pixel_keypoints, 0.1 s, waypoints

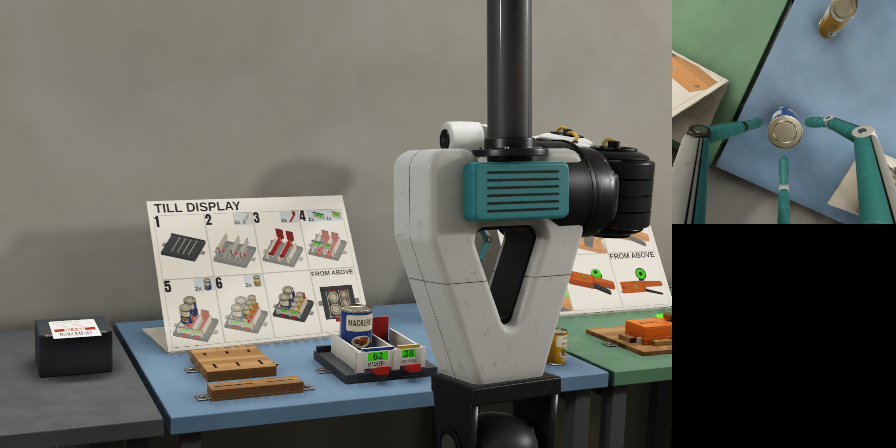R 253 114 1985, -2 99 13, -94 3 -33, 72, tips 0 -43 199, 37 21 199, -37 21 199. Base. Camera 1298, 2 -99 -14

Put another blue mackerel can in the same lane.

R620503500635585500599588500t500503500i498499500m502498500 B500500500
